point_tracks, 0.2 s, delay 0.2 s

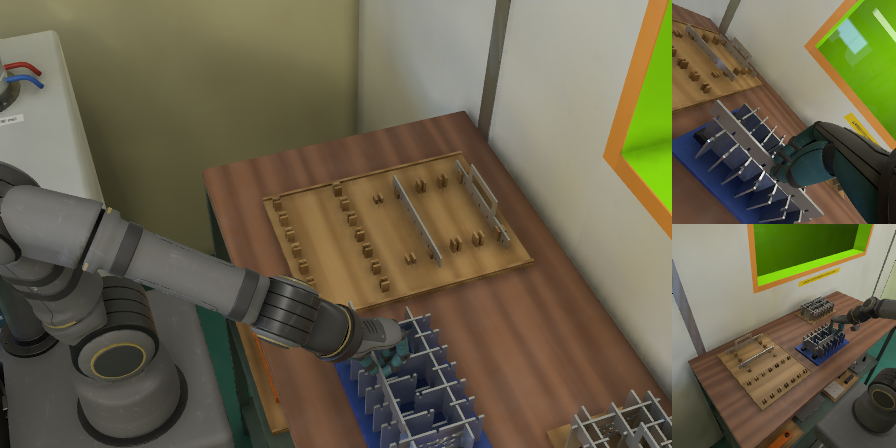R 52 177 1075, 6 67 74, 93 -30 19, 0, tips 13 34 104, 18 46 105, 4 45 105. Base. Camera 1015, 0 -69 -72
0: (374.8, 308.0, 0.985)
1: (369.7, 367.8, 1.073)
2: (384.6, 362.5, 1.076)
3: (0.013, 0.034, 0.104)
4: (0.018, 0.046, 0.105)
5: (0.004, 0.045, 0.105)
base: (0.000, 0.000, 0.000)

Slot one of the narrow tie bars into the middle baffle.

0: (374.0, 323.0, 0.981)
1: (368.9, 381.9, 1.068)
2: (384.1, 376.4, 1.072)
3: (0.014, 0.045, 0.100)
4: (0.017, 0.039, 0.103)
5: (0.003, 0.042, 0.104)
